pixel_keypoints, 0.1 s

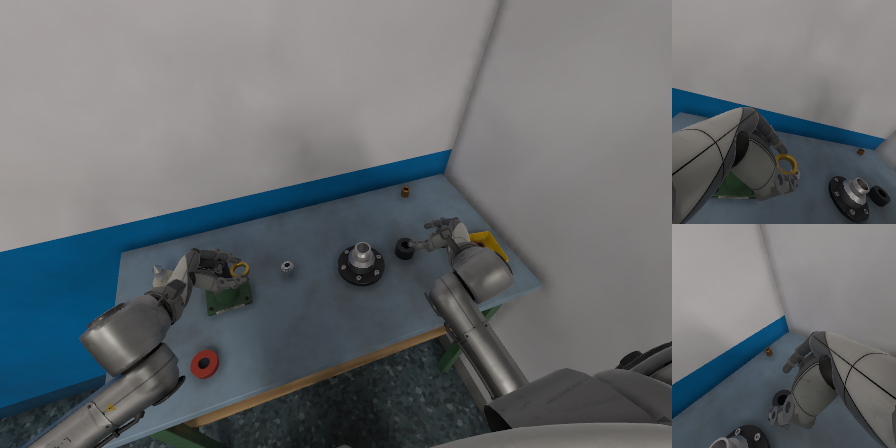R 207 25 763, -56 5 83, 68 -55 49, 36, tips 13 15 134, 16 87 135, 7 47 80, -11 44 71. L -199 90 637, 70 9 71, 50 64 -57, 19, tips 14 -25 134, 16 -72 135, 7 -48 68, -11 -46 60. Base. Head -20 48. Camera 739, 0 -67 -75

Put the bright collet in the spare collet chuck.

R604514496556527495567508492t500499500i500500500m500500500r500500500 L339566500404571507400559493t497478494i503521494m500500500r500500500 B500500500
